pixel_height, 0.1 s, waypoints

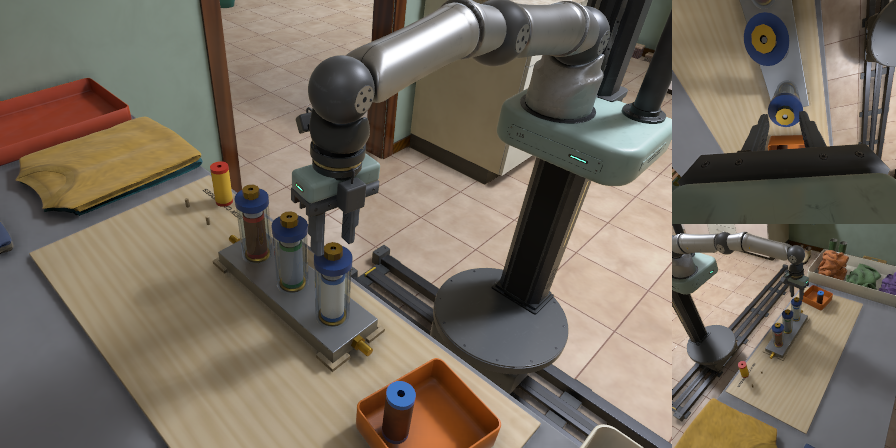R 2 486 569, -3 100 -3, 82 5 56, 42. Base. Camera 688, 1 63 78, 100 -1 0

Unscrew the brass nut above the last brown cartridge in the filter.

R332224228498500502500 B500499500
